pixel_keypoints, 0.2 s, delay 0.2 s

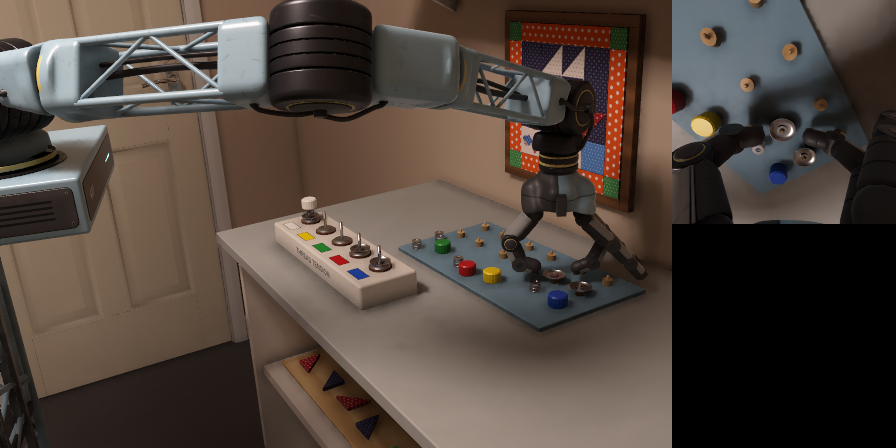R 365 78 1182, 9 93 35, 98 -1 -21, 46, tips 0 -36 158, 30 122 159, 0 33 160, -30 124 157. Base. Camera 541, -8 -93 -35

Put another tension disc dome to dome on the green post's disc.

R719472502699573501737573502t500501500i500503497m500499500r500500500 B500500500
